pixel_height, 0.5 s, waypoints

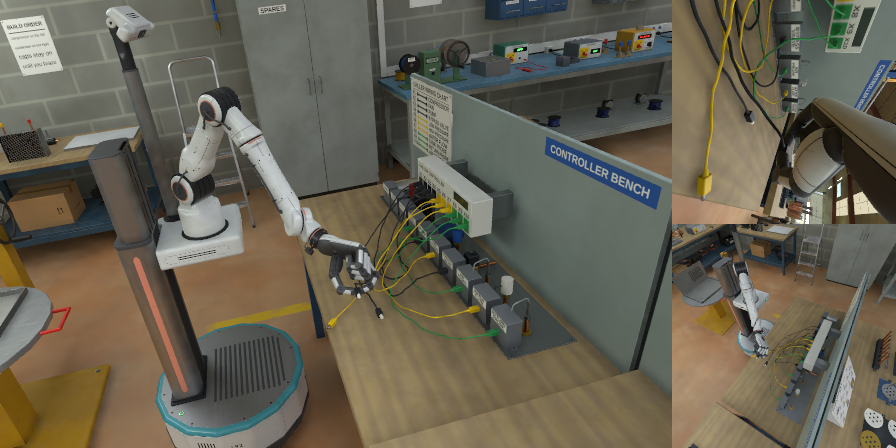R -24 806 1068, 13 58 -80, 99 -4 13, 2, tips 24 50 154, 26 82 156, 9 64 88, -14 61 79, -32 60 72. Base. Camera 912, -5 47 88, 99 11 0

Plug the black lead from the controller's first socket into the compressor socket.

R356253179495472494498t502518491i504482489m500500500r500500500l500500500 B500500500
